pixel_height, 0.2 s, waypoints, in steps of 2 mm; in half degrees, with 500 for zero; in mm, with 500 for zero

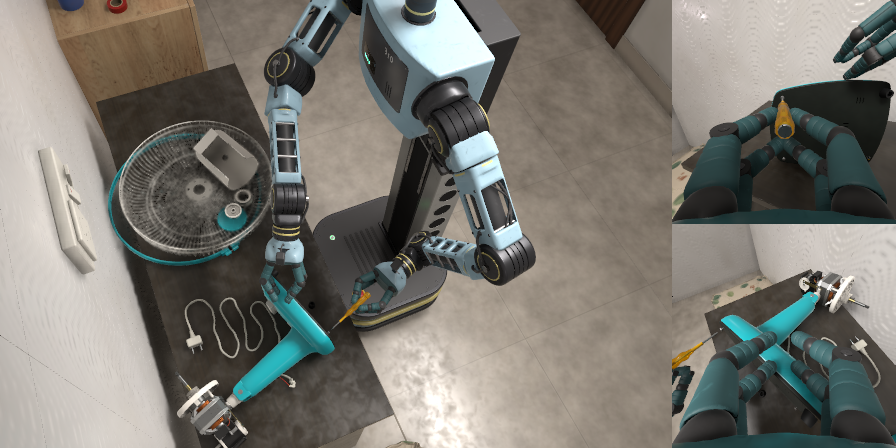R -66 1265 494, -5 70 -71, -100 1 8, 14, tips 19 -15 131, 19 15 131, -19 15 131, -19 -16 131. L 111 1330 493, -74 4 -67, -67 -4 74, 8, tips 18 11 131, 19 -12 131, -19 -5 130, -19 5 130. Camera 2234, 4 88 47, 100 -4 0

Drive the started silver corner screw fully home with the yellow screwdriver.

R282293482500500500501t500500500i500500500m500500500r500492503 L355301453543491539492t500482492i504526486m500523486r500477486
